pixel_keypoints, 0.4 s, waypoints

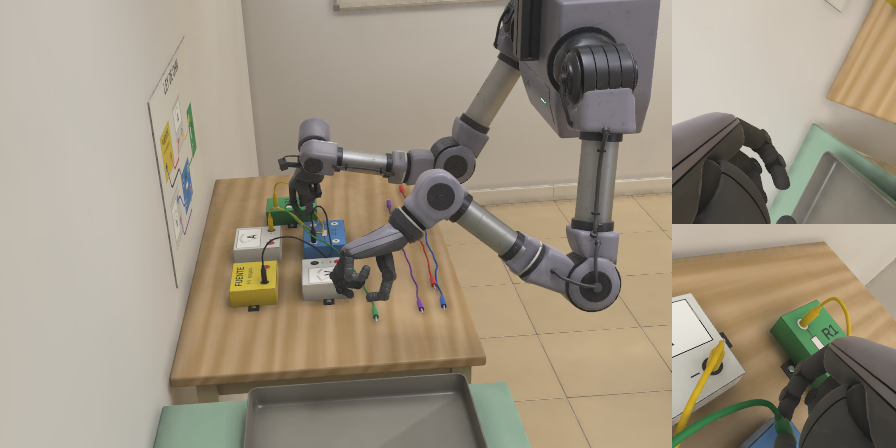R -76 -18 2057, 13 97 20, -37 -14 92, 0, tips 14 35 108, 22 55 110, 5 45 63, -12 43 56, -28 40 51. L 37 128 1403, -14 99 4, 98 15 -16, 10, tips 15 -29 108, 22 -64 109, 5 -44 74, -11 -40 66, -27 -38 59. Base. Camera 918, -6 -90 -42

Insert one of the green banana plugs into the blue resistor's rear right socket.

R476411507472485502469484498t503510496i499489493m500500500r500500500l500499501 L532507500532616500511612501t499501500i500499500m500500500r500500499l500500500 B500500500
